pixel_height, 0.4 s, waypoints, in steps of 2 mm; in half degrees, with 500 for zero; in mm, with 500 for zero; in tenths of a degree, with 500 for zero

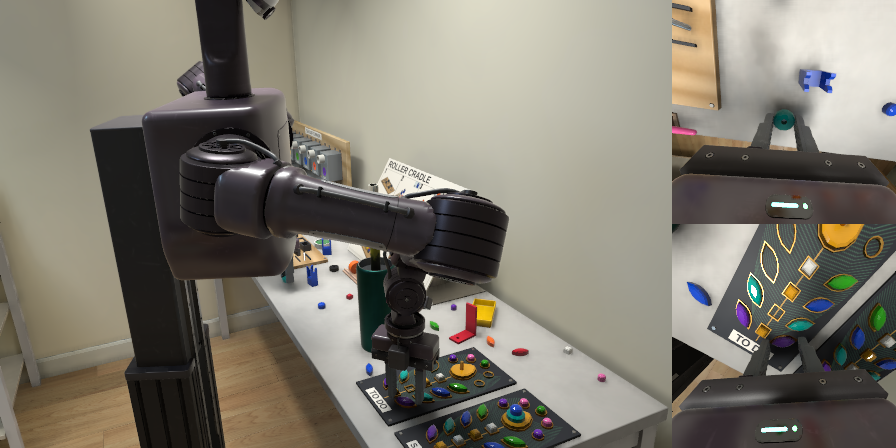R 94 629 843, 0 100 0, 90 0 -43, 40. L -168 628 1377, 0 100 0, 45 0 -89, 29. Base. Camera 1460, -2 33 94, 100 5 0

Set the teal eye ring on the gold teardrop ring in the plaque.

R423384434505499497488 L306254448500498500471 B500500500
